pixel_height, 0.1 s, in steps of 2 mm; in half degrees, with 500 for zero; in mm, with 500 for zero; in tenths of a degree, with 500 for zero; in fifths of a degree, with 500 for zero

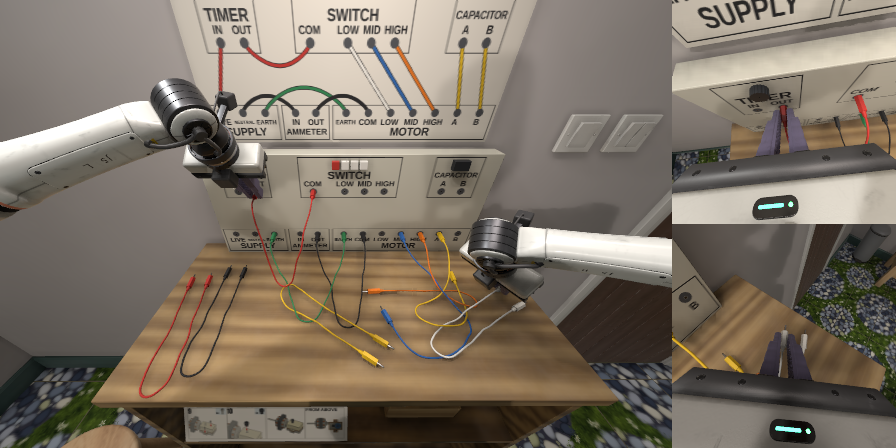R 392 422 350, 57 77 30, 46 1 -89, 12. L -197 248 488, -1 77 64, 100 0 1, 12. Base. Head 1 35. Camera 1323, 0 57 82, 100 0 0

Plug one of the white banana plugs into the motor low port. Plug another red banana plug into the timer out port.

R495275468499487500488 L254191537501500500488 B500500500
